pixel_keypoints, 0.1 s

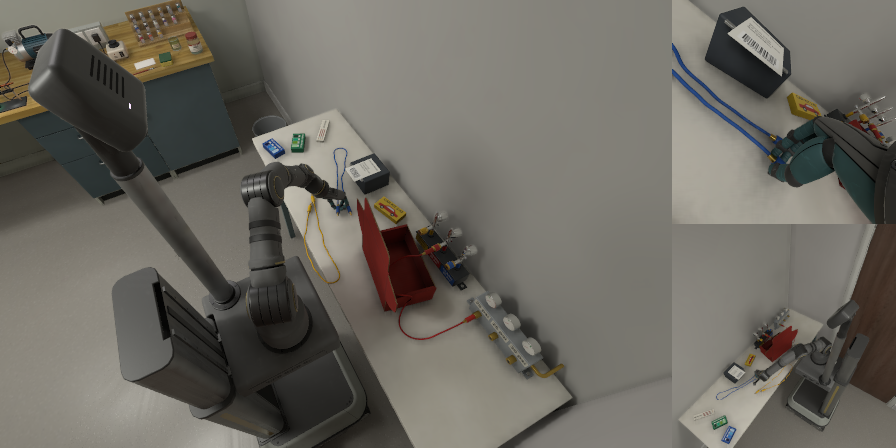R 7 -64 1291, 6 57 82, 100 -3 -5, 8, tips 12 29 104, 21 47 106, 6 51 105. Base. Camera 1042, -6 -58 -82

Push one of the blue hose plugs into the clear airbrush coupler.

R496422476496456478501456479t502515495i498492497m499493497
